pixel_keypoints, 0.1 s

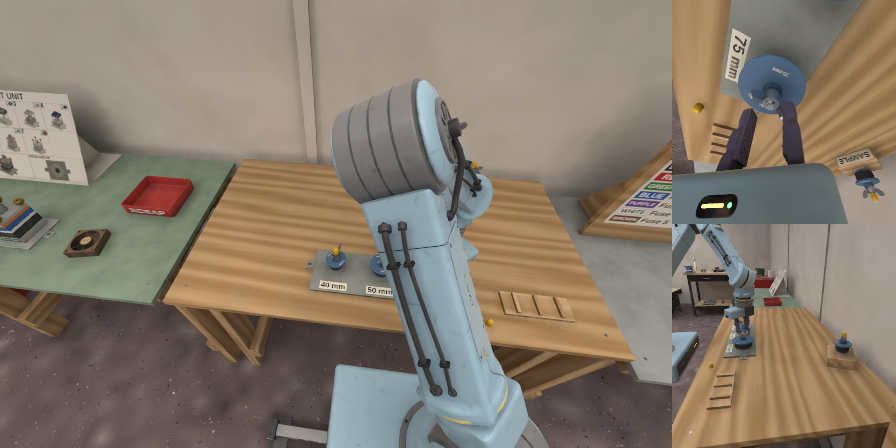R 241 71 676, -1 66 75, -53 -64 55, 32. Base. Camera 653, 0 -66 -76

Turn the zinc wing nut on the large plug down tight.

R612493486607549497586536479 B500500500
